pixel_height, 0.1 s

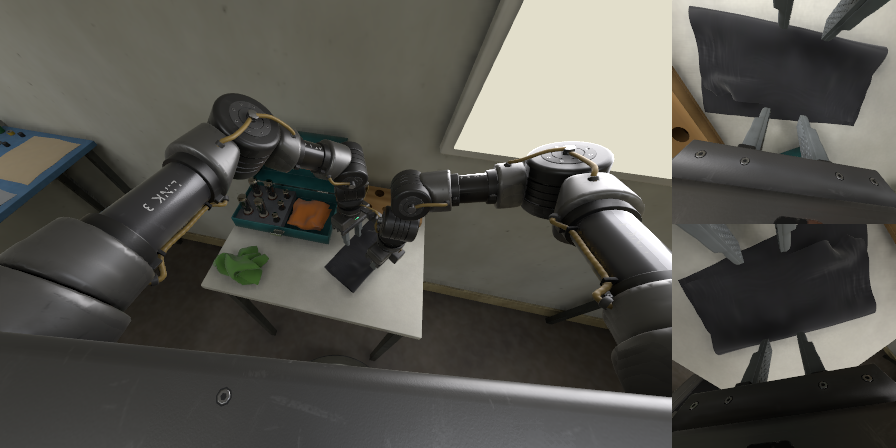R 127 649 324, -6 100 7, 73 -1 68, 37. L 51 650 406, 9 99 -10, -73 0 -68, 38. Base. Head 5 55. Camera 692, 0 82 57, 100 0 0

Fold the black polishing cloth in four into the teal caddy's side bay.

R378259038499496500501 L352237037499496500500 B500500500 E500500
